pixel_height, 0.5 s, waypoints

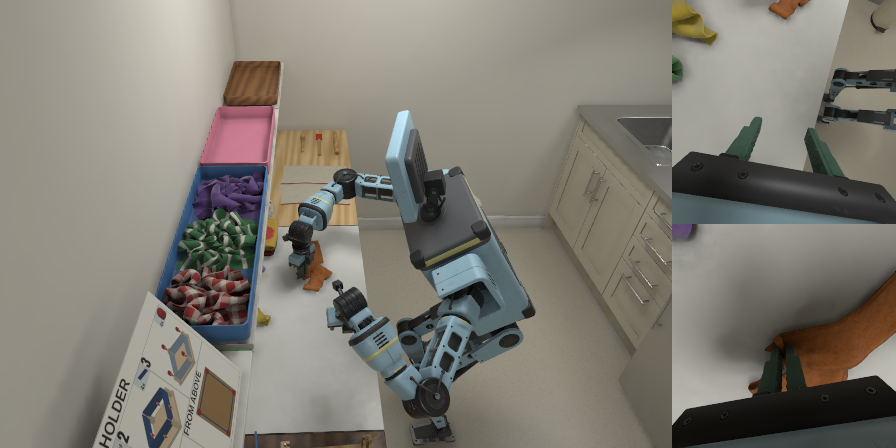R -107 1334 1373, 1 100 -1, 50 0 86, 7. L 43 1157 971, -5 91 42, 99 0 13, 60. Base. Camera 1348, 1 62 78, 100 -2 0

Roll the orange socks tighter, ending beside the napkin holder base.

R302273011500500499497 L343324191 B500500500
